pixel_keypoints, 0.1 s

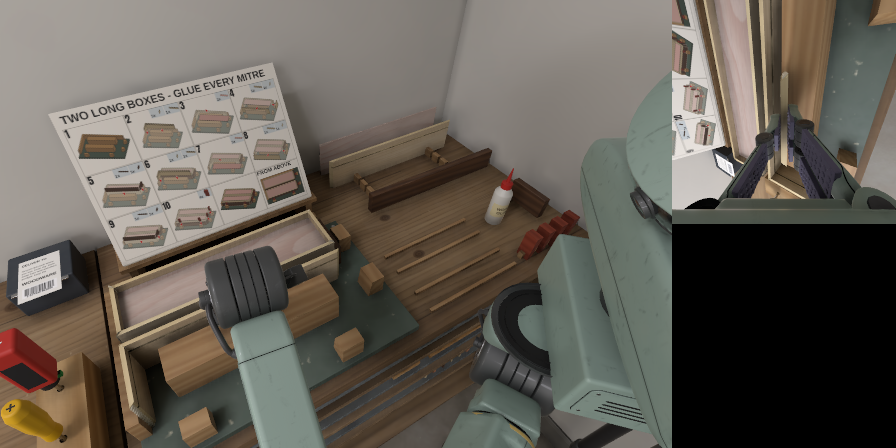R -147 134 602, -24 30 93, 44 88 -17, 6. Base. Camera 693, -1 -70 -71

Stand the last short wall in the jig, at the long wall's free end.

R410553502412591491418607487 B500500500
